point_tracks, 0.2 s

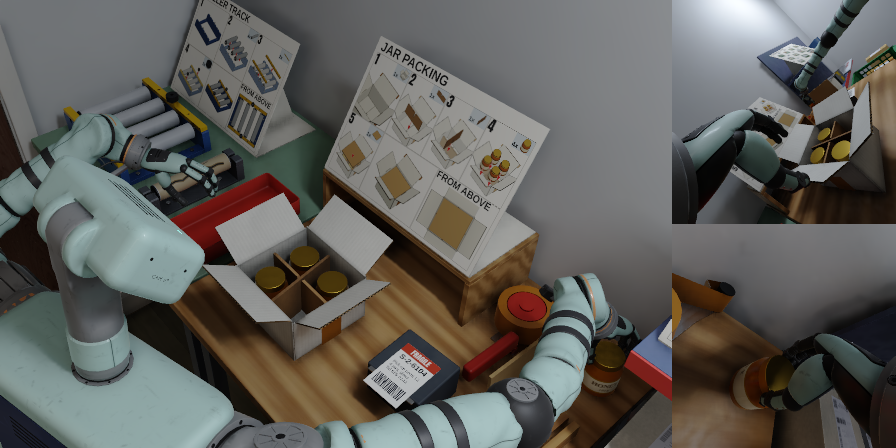R 470 227 1236, 4 79 61, 95 -23 23, 49, tips 13 10 105, 18 72 106, 3 72 105. L -255 -52 1299, 49 70 52, -85 27 45, 56, tips 13 -5 104, 18 -73 105, 4 -74 105. Base. Camera 1084, 0 -74 -68
0: (619.3, 304.0, 1.163)
1: (587.8, 358.8, 1.229)
2: (622.1, 348.2, 1.244)
3: (0.013, 0.010, 0.105)
4: (0.018, 0.072, 0.106)
5: (0.003, 0.072, 0.105)
10: (154.7, 145.2, 1.237)
11: (180.1, 200.6, 1.316)
12: (211.8, 188.7, 1.282)
13: (0.013, -0.005, 0.104)
14: (0.018, -0.073, 0.105)
15: (0.004, -0.074, 0.105)
base: (0.000, 0.000, 0.000)

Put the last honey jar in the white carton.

0: (620.3, 295.9, 1.152)
1: (592.2, 350.2, 1.220)
2: (619.2, 341.6, 1.233)
3: (0.017, 0.053, 0.089)
4: (0.017, 0.041, 0.098)
5: (0.004, 0.055, 0.101)
10: (155.4, 145.1, 1.237)
11: (180.7, 200.6, 1.317)
12: (212.5, 188.7, 1.282)
15: (0.003, -0.074, 0.105)
